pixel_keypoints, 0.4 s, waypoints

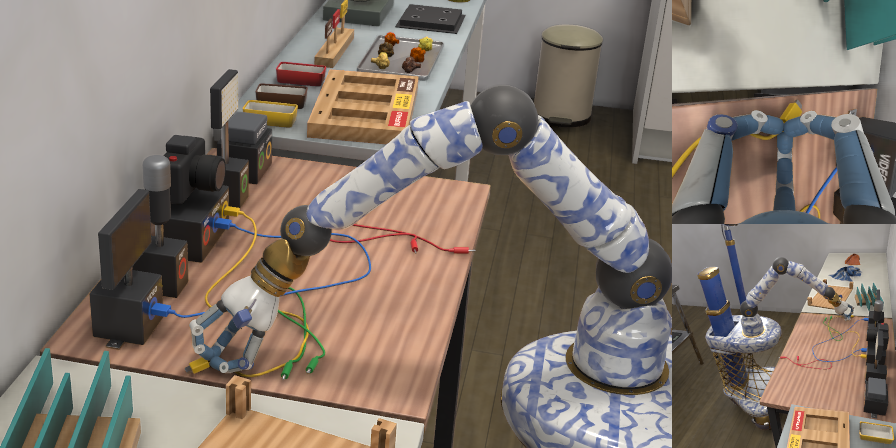R -191 207 1685, -59 79 20, -65 -60 46, 3, tips 0 -9 133, 8 4 129, -8 6 133. Base. Camera 989, 3 -88 -47

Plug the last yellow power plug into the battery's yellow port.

R418612500377710501370698500t500505497i499499500m505496496 B500500500
